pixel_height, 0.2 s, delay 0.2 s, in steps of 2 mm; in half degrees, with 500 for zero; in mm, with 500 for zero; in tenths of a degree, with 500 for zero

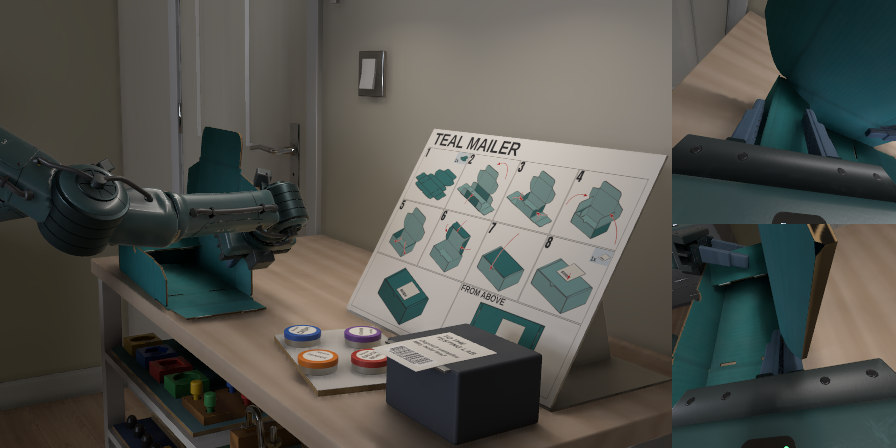R -158 303 1304, -41 52 75, 87 -1 49, 2. L -299 294 1445, 83 39 39, 50 -24 -83, 50. Base. Camera 1204, 0 18 98, 100 -1 0

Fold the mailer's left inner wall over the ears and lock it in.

R233259449500498500498 L166240449505504534500
